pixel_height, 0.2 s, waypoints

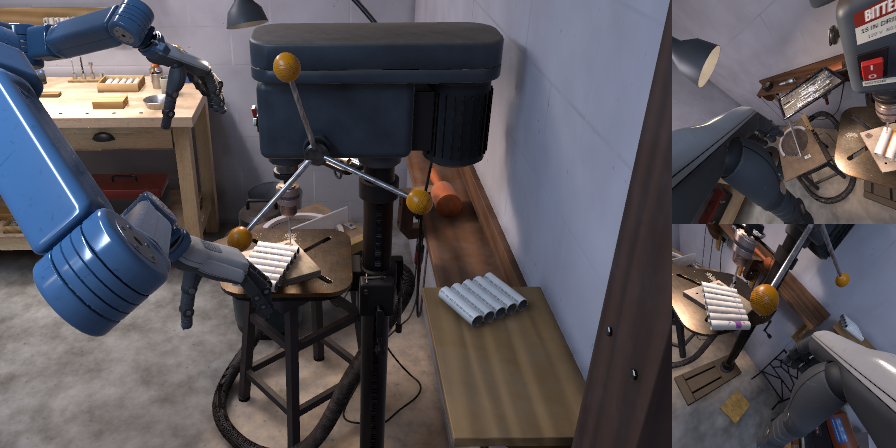R -232 825 1138, 0 100 0, 91 0 41, 127, tips 21 -7 177, 30 140 178, 6 141 178, -18 141 173, -40 141 149. L -361 593 1657, 0 100 0, -70 0 -71, 136, tips 21 16 175, 30 -149 177, 6 -149 178, -18 -150 173, -40 -147 146. Camera 934, 0 48 88, 100 1 0

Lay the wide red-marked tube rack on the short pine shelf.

R206305085501510500501t500500500i500500500m500500500r500500500l500501500 L193113340500500500500
